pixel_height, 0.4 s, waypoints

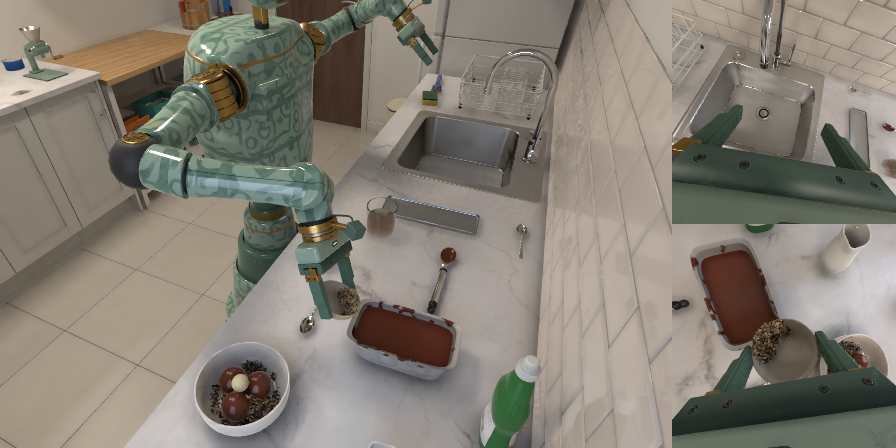R 6 570 503, 25 88 -40, -47 -25 -84, 83. L 300 386 1347, 67 70 -23, -33 0 -95, 110. Base. Camera 716, 0 62 79, 100 0 0

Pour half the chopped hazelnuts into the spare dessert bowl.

R386282138502494487496 L430054330 B500500500
